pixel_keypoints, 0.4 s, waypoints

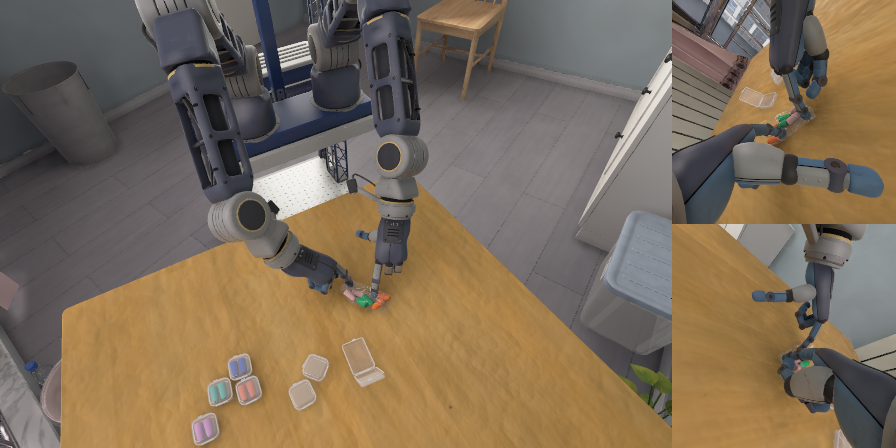R -28 115 668, 5 65 76, 98 10 -15, 0, tips 28 65 79, 25 92 102, 4 34 54, -9 32 50. L 92 86 681, 7 64 77, 16 -77 62, 74, tips 68 23 79, 26 -92 102, 4 -33 54, -9 -32 50. Camera 583, -7 -66 -75

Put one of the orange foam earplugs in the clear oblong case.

R478534505478590504488592505t500500500i499492502m500500500r500500500 L554512495553541493550600498t500500500i497500500m500499501r500500500
